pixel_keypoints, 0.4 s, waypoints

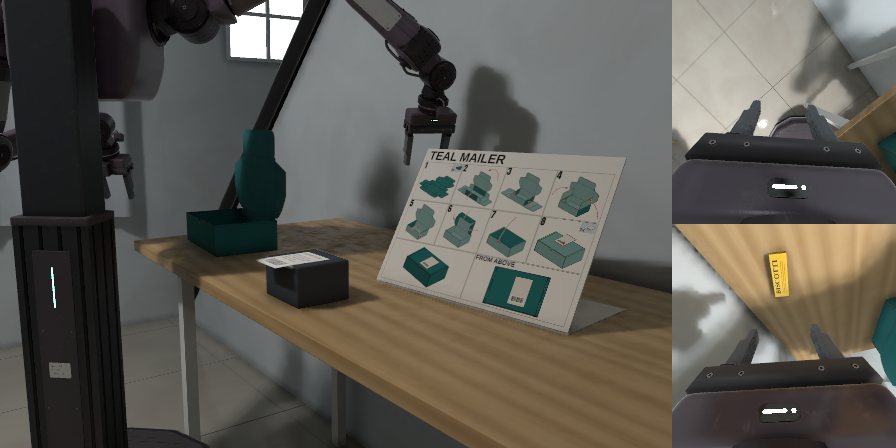R 211 -155 1470, -7 87 49, -98 4 -21, 75. L -637 -87 1804, 7 87 49, 98 3 -20, 66. Base. Camera 329, 0 -99 -17

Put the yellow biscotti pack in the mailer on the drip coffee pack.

R597417509608483508571485509 L273398500 B500500500
